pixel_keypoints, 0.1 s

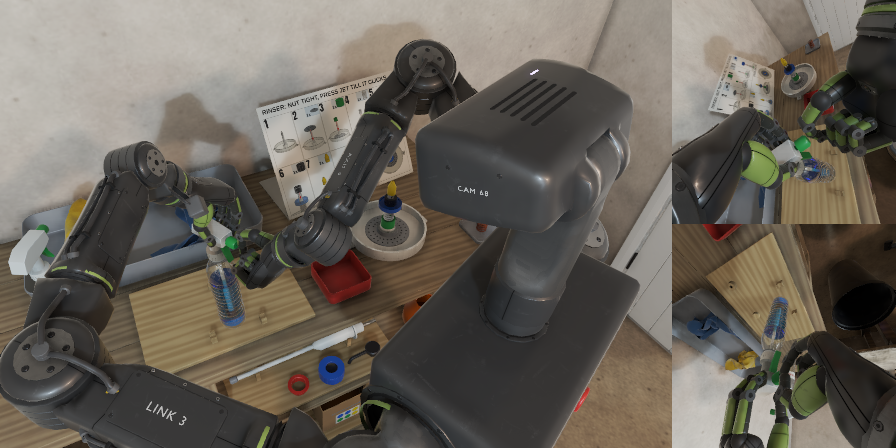R -173 36 847, -82 -34 47, -4 84 54, 0, tips 17 41 105, 20 51 108, 7 46 60, -10 44 54, -23 43 49. L -203 18 864, -2 73 68, -64 52 -57, 22, tips 14 -26 124, 21 -63 125, 5 -63 125, -13 -62 122, -28 -61 109. Base. Camera 1694, 1 -73 -68

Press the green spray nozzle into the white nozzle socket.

R451567501398520499398537502t500500499i499499499m500498506r500498504l501498504 L375435501379520506391508496t500465486i499518493m500509496r501505498l499501500 B500500500
